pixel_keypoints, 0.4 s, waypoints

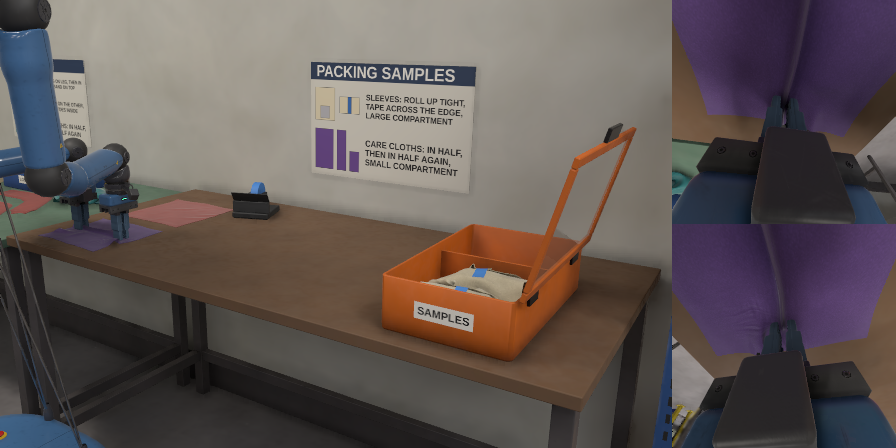R -610 30 1923, 0 97 26, 55 -22 80, 11. L -761 2 2024, 0 96 27, -55 23 -81, 11. Base. Camera 560, 0 -96 -27

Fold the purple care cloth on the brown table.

R282453500282516502289514498 L242442500243501502249499498 B500500500
